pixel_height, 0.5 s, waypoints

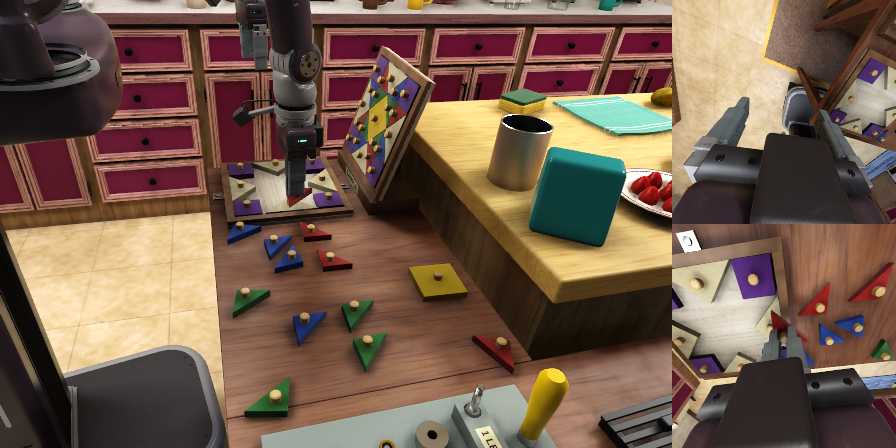R -53 428 763, 0 100 -1, 30 -1 -95, 12. L -174 305 1134, 1 100 0, 42 0 -91, 94. Base. Camera 502, 3 55 83, 100 -5 0

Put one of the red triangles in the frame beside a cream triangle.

R306158068501498500488 L253057196500500500500 B500500500
